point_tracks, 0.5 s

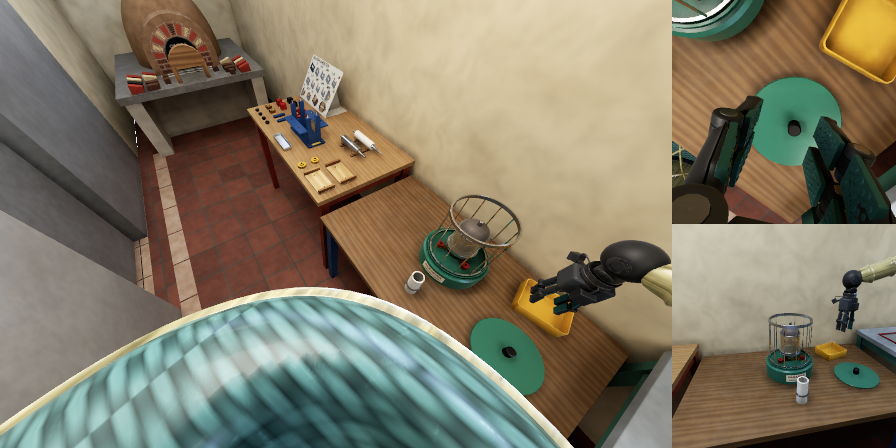R 608 215 642, 0 60 80, 84 43 -32, 49. Base. Camera 1626, 0 -61 -79
0: (584.1, 281.6, 0.546)
1: (533.5, 291.8, 0.653)
2: (561.0, 304.7, 0.631)
base: (0.000, 0.000, 0.000)

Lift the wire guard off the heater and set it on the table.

0: (578.3, 232.8, 0.561)
1: (530.9, 251.2, 0.666)
2: (555.0, 261.2, 0.646)
